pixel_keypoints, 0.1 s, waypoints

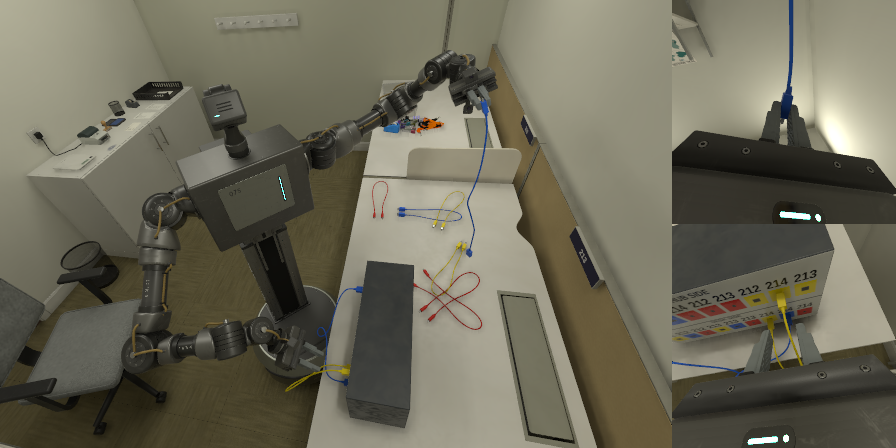R -56 406 934, 77 54 35, -19 71 -68, 34. L 365 -302 783, -4 72 -70, 88 -31 -36, 11. Base. Camera 1127, -9 -70 -71

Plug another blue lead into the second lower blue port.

R447678500482689501478716501 L603324428605359429596360425 B500500500
